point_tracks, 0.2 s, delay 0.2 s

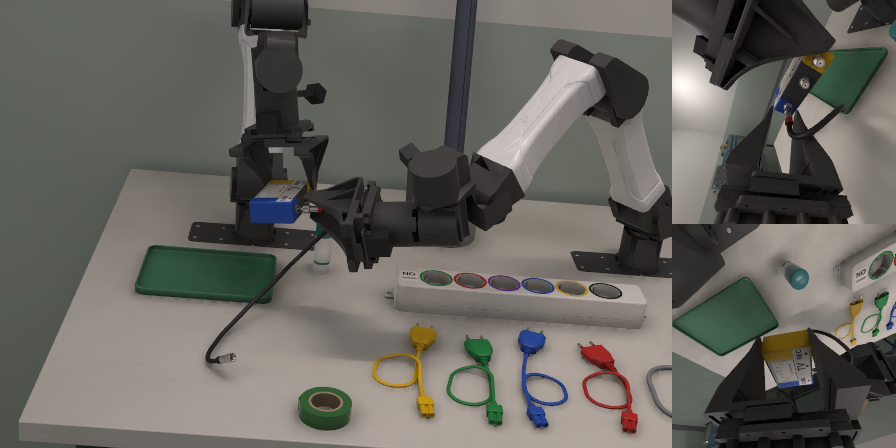R -61 -56 1557, 6 97 23, 97 0 -26, 60. L -25 -25 1465, -97 1 26, 16 80 57, 28. Camera 762, 8 -90 -42
0: (285.1, 96.8, 1.529)
1: (263.9, 183.0, 1.567)
2: (318.6, 182.6, 1.546)
10: (405.9, 202.7, 1.434)
11: (318.9, 219.0, 1.479)
12: (312.5, 189.1, 1.451)

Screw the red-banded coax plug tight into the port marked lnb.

0: (285.1, 96.8, 1.529)
1: (267.3, 183.0, 1.566)
2: (315.1, 182.7, 1.548)
10: (405.8, 202.5, 1.434)
11: (318.9, 218.9, 1.479)
12: (312.5, 189.1, 1.451)
